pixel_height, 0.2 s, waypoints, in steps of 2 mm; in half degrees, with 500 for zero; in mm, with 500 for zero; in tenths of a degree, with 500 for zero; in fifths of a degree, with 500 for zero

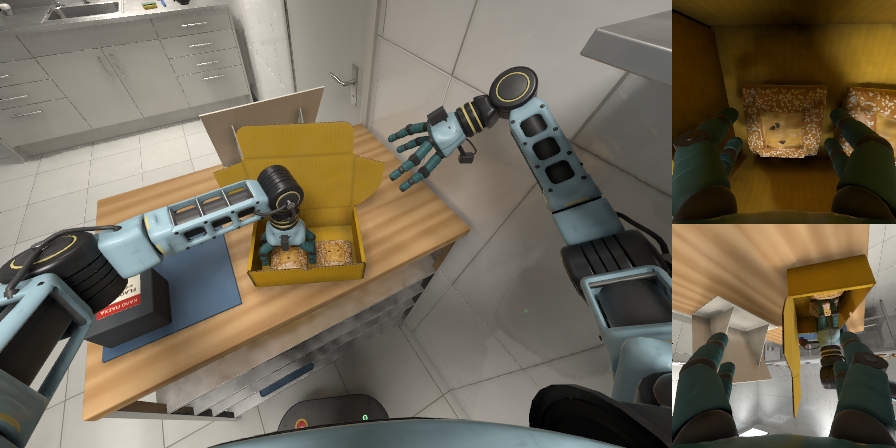R 137 359 454, -74 67 6, -10 -2 -99, 112, tips 19 -66 131, 19 66 131, -19 66 131, -19 -66 131. L -115 548 332, -7 100 -1, 99 7 8, 96, tips 19 56 131, 19 -56 131, -19 -56 131, -19 56 131. Base. Head -6 52. Camera 1481, 0 79 61, 100 0 0

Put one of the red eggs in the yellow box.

R398159561500500500500t500500501i500500501m500500500r500500501 L287245484500500500501t500500500i500500500m500500500r500500500 B500500500
